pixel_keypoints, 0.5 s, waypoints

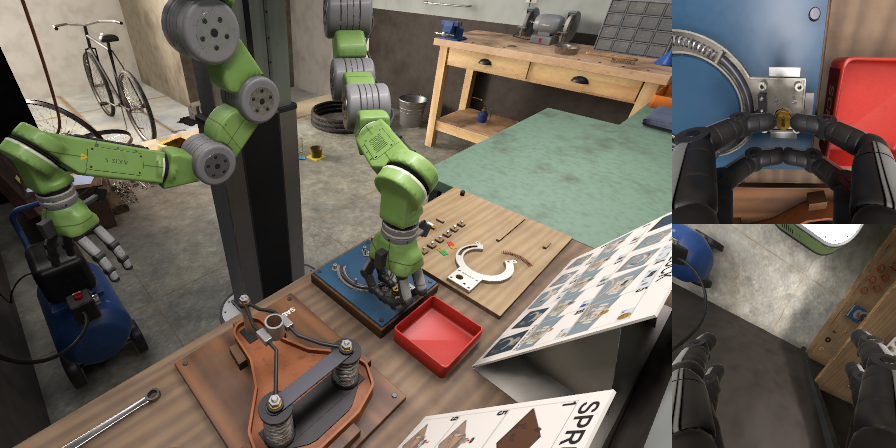R -508 81 774, -1 81 58, 96 17 -22, 126, tips 18 -74 147, 18 74 147, -18 74 147, -18 -74 147. L 103 139 712, -1 81 58, 67 44 -60, 11, tips 18 12 131, 18 -15 131, -18 -6 131, -18 6 131. Base. Camera 1365, 1 -82 -58

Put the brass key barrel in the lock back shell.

R232486501228547499285567500 L559534500561616496546599503t500506500i500494500m500492500r500508500 B500500500
